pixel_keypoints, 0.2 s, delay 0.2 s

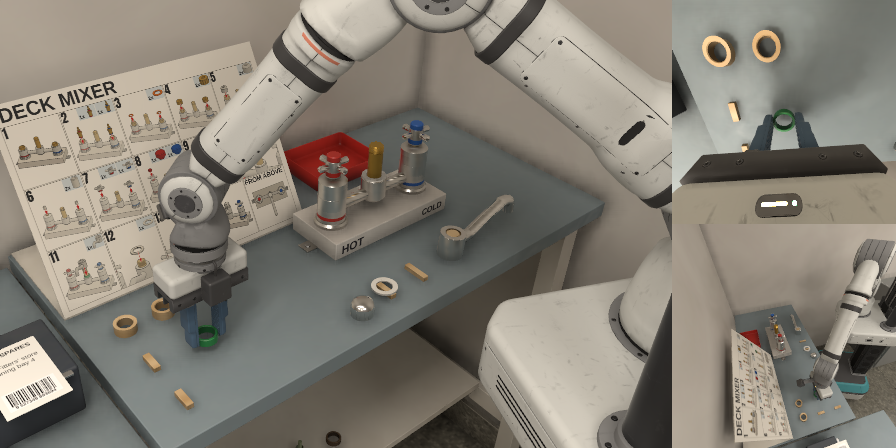R -173 141 1014, -4 83 56, 76 -34 55, 30. Camera 725, 4 -82 -57

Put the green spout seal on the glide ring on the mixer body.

R401467523390588523418568520
